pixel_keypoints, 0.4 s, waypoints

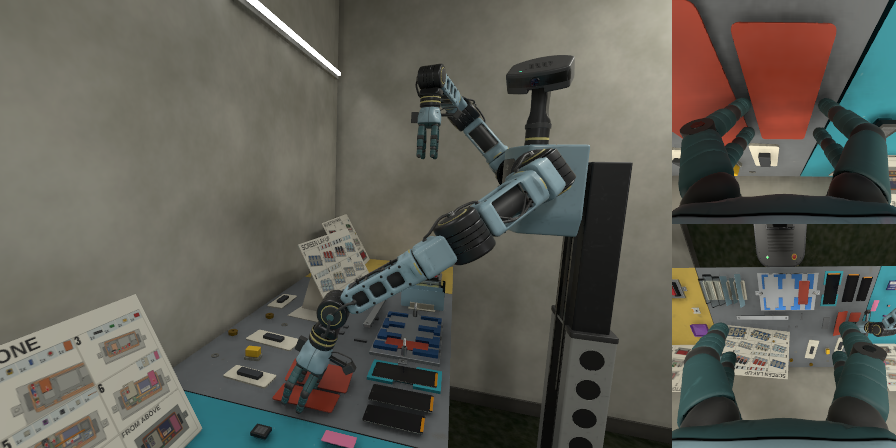R 275 -209 1092, -2 99 15, -31 14 -94, 112, tips 19 -66 131, 19 66 131, -19 66 131, -19 -66 131. L -80 381 829, -35 90 24, -31 13 -94, 70, tips 19 43 131, 19 -43 131, -19 -43 131, -19 43 131. Base. Camera 521, 2 -99 -15

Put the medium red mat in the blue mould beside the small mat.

R592333500 L482684501457764507471733495t499495500i500505500m500505500r500495500
